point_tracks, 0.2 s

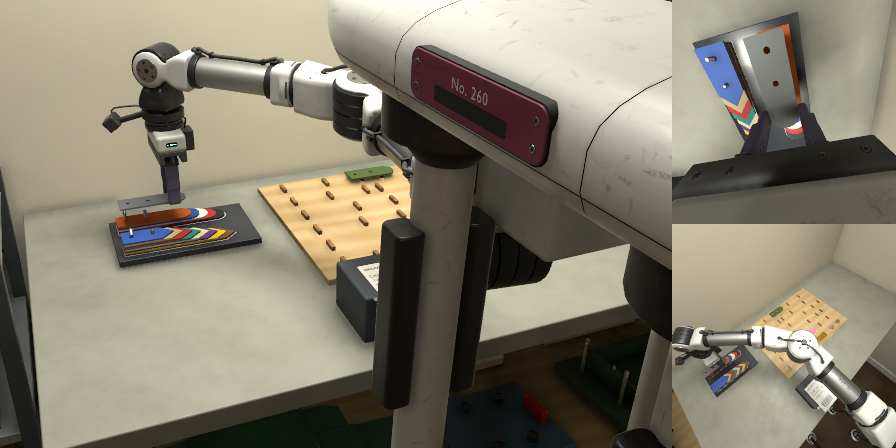R -288 -56 1305, 0 90 44, -38 -41 83, 39. Base. Camera 620, 1 -89 -45
0: (163.6, 125.5, 1.252)
1: (174.1, 197.3, 1.280)
2: (167.6, 184.8, 1.329)
base: (0.000, 0.000, 0.000)

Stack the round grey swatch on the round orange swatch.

0: (159.4, 127.2, 1.256)
1: (169.2, 197.5, 1.289)
2: (164.2, 186.8, 1.330)
